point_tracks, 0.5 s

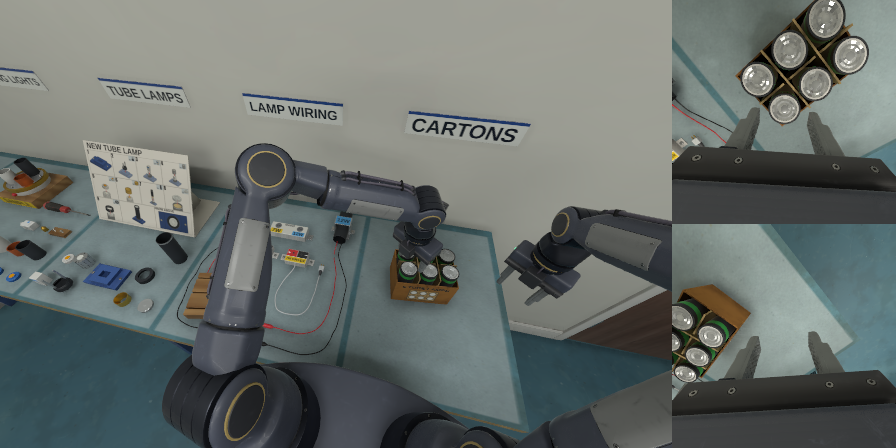R 419 152 620, 0 64 77, 63 59 -50, 58. L 205 94 716, 12 57 81, 63 59 -50, 58. Base. Camera 799, 0 -64 -77
0: (546.4, 260.6, 0.528)
1: (499.5, 276.6, 0.639)
2: (531.9, 300.6, 0.600)
10: (417.1, 234.1, 0.619)
11: (422.6, 267.8, 0.697)
12: (400.3, 248.8, 0.736)
base: (0.000, 0.000, 0.000)

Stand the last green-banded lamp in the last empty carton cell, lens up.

0: (546.2, 260.6, 0.527)
1: (499.4, 276.5, 0.639)
2: (531.8, 300.5, 0.600)
10: (378.4, 211.5, 0.618)
11: (388.2, 247.7, 0.696)
12: (367.7, 229.8, 0.735)
